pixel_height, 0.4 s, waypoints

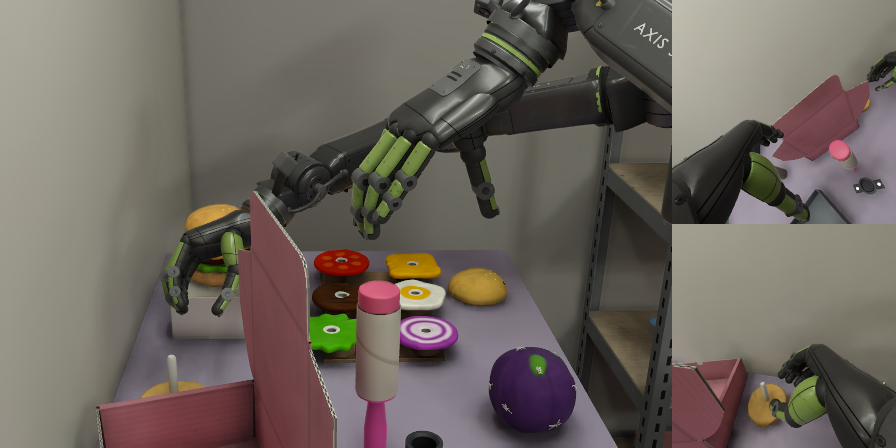R -169 483 949, -11 73 -68, -99 -12 3, 32, tips 15 24 124, 21 70 125, 4 71 125, -12 71 122, -27 73 109. L 83 261 691, 0 100 0, 97 0 26, 96, tips 15 12 123, 21 -106 124, 4 -106 125, -13 -107 122, -28 -104 102. Base. Camera 611, 0 37 93, 100 -1 0

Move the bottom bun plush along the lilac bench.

R175336096498501501501t500500500i500500500m500500500r500500500l500500500 L428210351500500500500 B500500500
